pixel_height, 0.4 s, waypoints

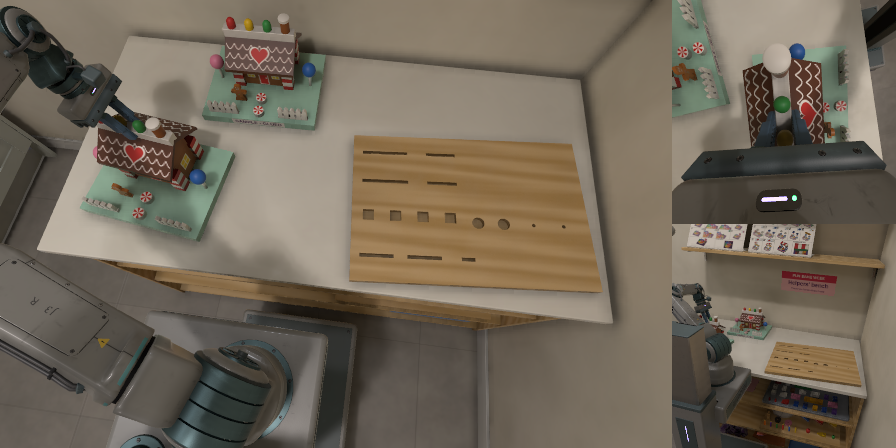R -427 624 439, 33 94 -9, -26 0 -97, 21. Base. Camera 797, 0 94 34, 100 0 0

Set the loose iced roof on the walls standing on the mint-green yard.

R136131161500500500479 B500500500
